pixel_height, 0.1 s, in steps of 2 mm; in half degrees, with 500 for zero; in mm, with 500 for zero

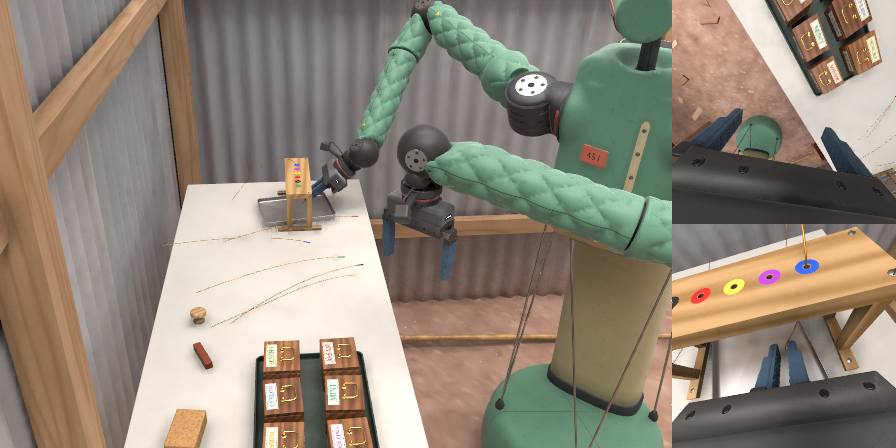R -79 908 1803, -78 63 -6, -8 0 100, 12. L 145 648 1033, 0 100 0, -76 0 65, 110. Camera 1740, 0 49 87, 100 0 0

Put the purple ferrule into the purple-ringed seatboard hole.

R316191426501501487500 L416259546500500500500
